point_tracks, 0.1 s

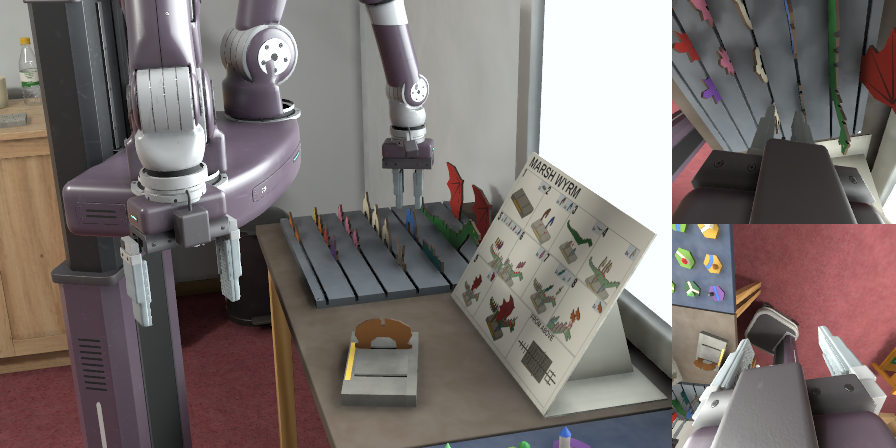R -164 83 1026, 4 94 35, -85 22 -48, 94. L 143 -45 1832, 4 94 35, 98 3 -20, 26. Base. Camera 719, -4 -94 -35
0: (175.3, 195.5, 0.984)
1: (232.9, 285.4, 1.054)
2: (137.2, 312.2, 0.999)
10: (407.0, 141.2, 1.790)
11: (419.6, 200.5, 1.827)
12: (396.2, 199.9, 1.836)
base: (0.000, 0.000, 0.000)

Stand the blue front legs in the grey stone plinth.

0: (175.0, 195.2, 0.985)
1: (232.5, 285.3, 1.054)
2: (136.9, 312.0, 0.999)
10: (408.4, 135.7, 1.833)
11: (420.9, 192.9, 1.874)
12: (397.9, 193.7, 1.876)
